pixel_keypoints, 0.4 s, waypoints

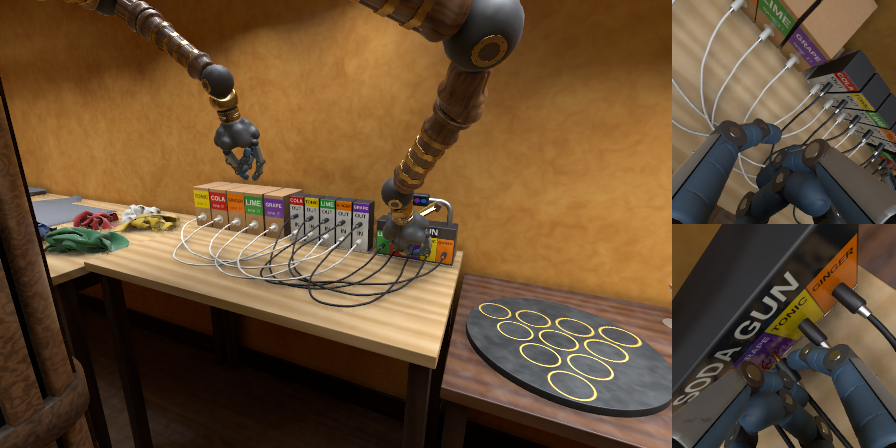R 234 86 1064, 28 58 76, -35 80 -48, 0, tips 0 20 148, 17 1 177, 0 -25 105, -13 1 177. L -271 -154 1061, 15 79 59, 38 -60 70, 0, tips 0 -23 143, 17 0 179, 0 24 101, -17 0 178. Base. Camera 429, 1 -96 -29

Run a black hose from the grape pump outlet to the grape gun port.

R569506506575534505573542505t500505495i482498488m500499507r519501488 L401372500t500493488i500500500m500501510r499500500 B500500500
